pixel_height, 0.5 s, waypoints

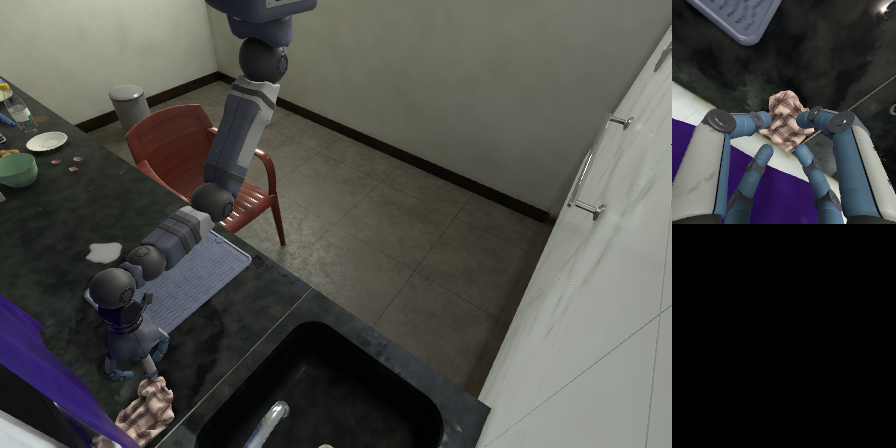R -389 807 338, -7 99 -13, 74 -4 -67, 45, tips 0 -31 146, 30 0 146, 0 30 146, -30 0 146. Base. Camera 922, 4 71 70, 100 -5 0

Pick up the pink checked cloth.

R150374060500500500502t500500500i502500500m500502500r498500500 B500500500
